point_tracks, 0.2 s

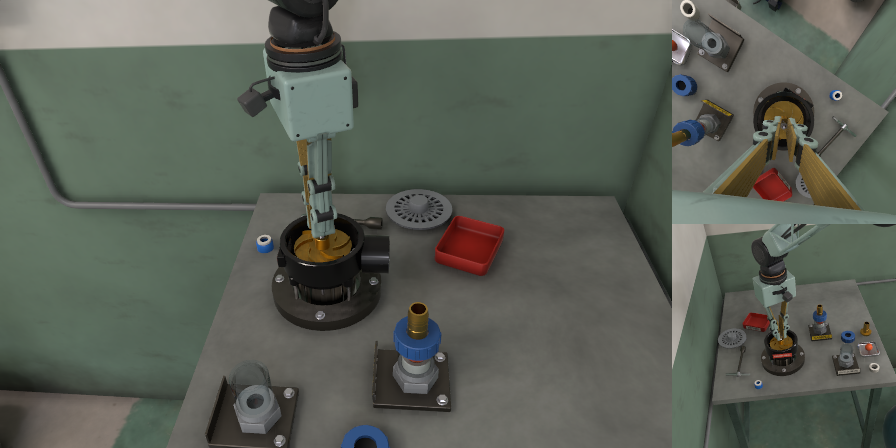R -23 -9 797, 6 79 61, -31 -57 76, 12. Camera 1426, -6 -79 -61
0: (312.2, 144.7, 0.724)
1: (322.3, 222.7, 0.785)
2: (316.1, 210.6, 0.809)

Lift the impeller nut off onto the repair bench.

0: (312.3, 145.1, 0.724)
1: (321.3, 220.7, 0.790)
2: (317.3, 213.1, 0.805)
